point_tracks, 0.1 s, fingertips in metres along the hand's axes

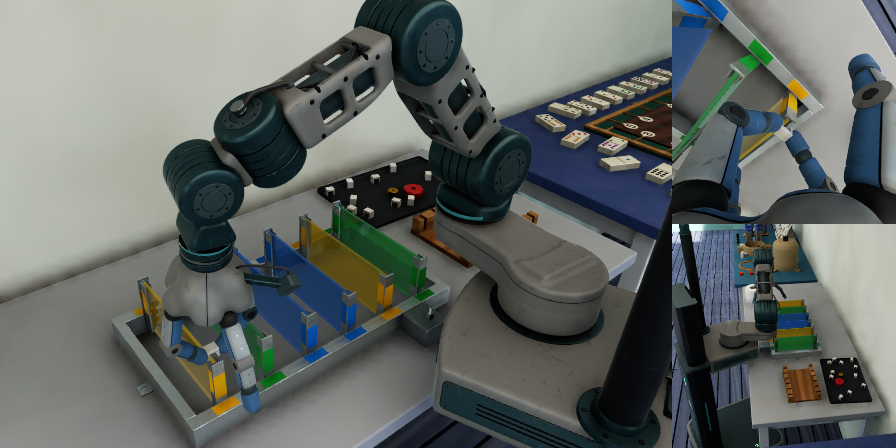R -162 162 795, -9 79 61, -78 32 -54, 11, tips 0 -15 155, 97 0 156, 0 15 155, -97 0 156. Base. Camera 692, 2 -84 -54
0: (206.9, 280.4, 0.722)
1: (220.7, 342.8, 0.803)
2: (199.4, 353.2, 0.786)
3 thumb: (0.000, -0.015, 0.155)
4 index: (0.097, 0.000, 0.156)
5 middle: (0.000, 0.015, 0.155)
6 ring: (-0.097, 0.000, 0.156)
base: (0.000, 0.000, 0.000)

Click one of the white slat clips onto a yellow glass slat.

0: (207.8, 281.7, 0.721)
1: (217.8, 345.8, 0.800)
2: (204.1, 352.5, 0.789)
3 thumb: (0.000, 0.009, 0.139)
5 middle: (0.000, -0.024, 0.124)
